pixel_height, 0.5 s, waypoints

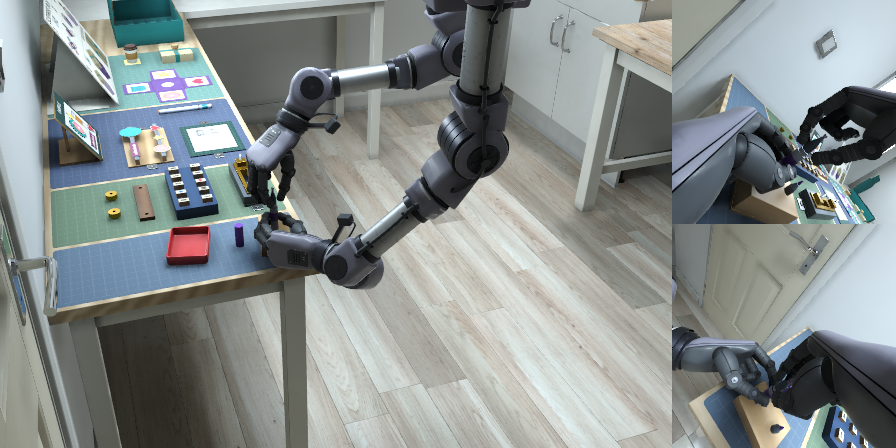R -115 734 1268, 1 100 0, -78 1 -63, 14, tips 15 33 124, 22 62 126, 5 62 125, -11 40 66, -27 37 59. L -117 779 1264, -34 0 94, 94 0 34, 10, tips 15 -34 124, 21 -59 125, 5 -59 125, -12 -43 55, -28 -40 51. Base. Camera 854, 0 53 85, 100 -1 0

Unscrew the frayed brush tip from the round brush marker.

R273197120500500500490t500505501i499493500m500495500r500500500l500500499 L274218074499499500490t503472487i499515494m500511495r500501501l500501501 B500500500
